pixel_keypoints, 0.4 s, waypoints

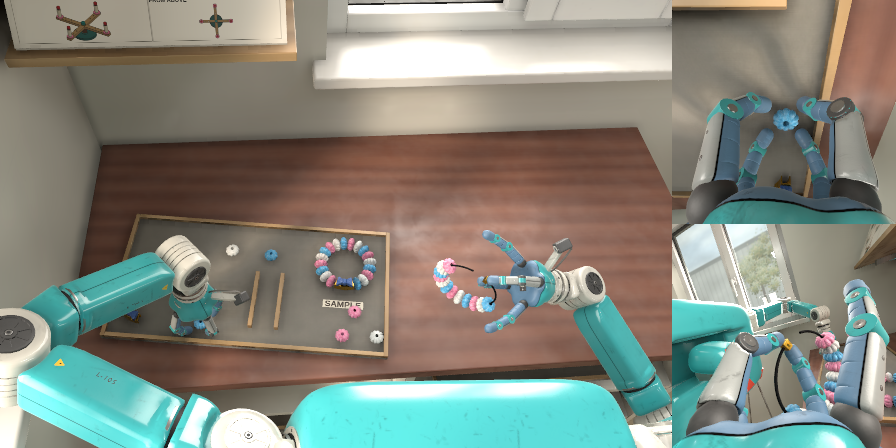R 250 93 991, -87 -11 -48, -49 15 86, 6, tips 0 -9 123, 76 0 122, 0 10 123, -76 0 122. L -257 182 1151, -5 56 83, 66 64 -40, 39, tips 0 26 123, 26 0 123, 0 -26 123, -27 0 123. Base. Camera 1080, 4 -57 -82

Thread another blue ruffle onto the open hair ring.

R703590500656583502647584497t500507496i499500500m500491496r501500500 L355600501371656503358631498t500493500i493500500m500507500r508500500 B500500500
